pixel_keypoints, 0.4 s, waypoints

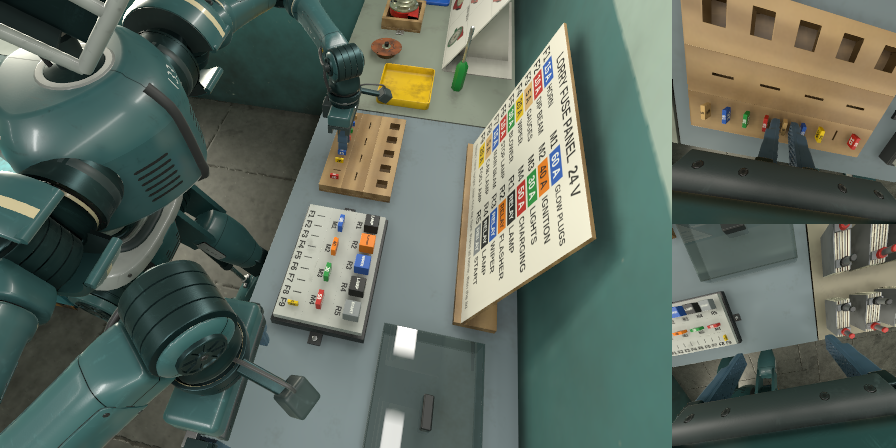R -103 182 454, 2 57 82, -21 81 -55, 110. L 19 -191 969, 1 57 82, -23 80 -55, 14. Base. Camera 726, -2 -57 -82

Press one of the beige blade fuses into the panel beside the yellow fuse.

R377696501 L507314500506381504507372496 B500500500
